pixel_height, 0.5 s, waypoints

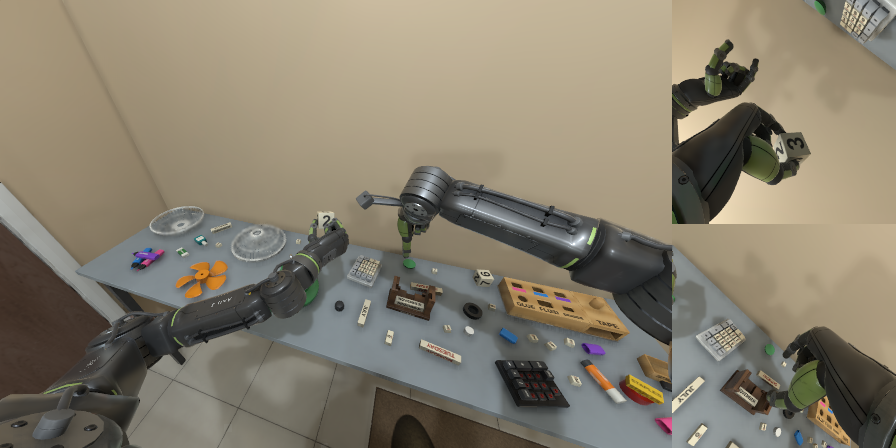R 178 368 421, 12 99 -4, 20 1 98, 36, tips 15 12 124, 15 82 125, 7 43 74, -10 41 65, -21 39 59. L -19 336 457, -17 -12 98, -98 -8 -18, 22, tips 15 -21 124, 15 -71 126, 6 -45 63, -10 -42 56, -22 -42 51. Base. Head 17 36. Camera 602, 1 59 80, 100 -1 0

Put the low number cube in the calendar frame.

R385201332504475525501t500500501i500500500m500501499r500500500l500500500 L366230245546523525485t501487497i501512497m500500501r500500500l501501501 B500500500 E500499
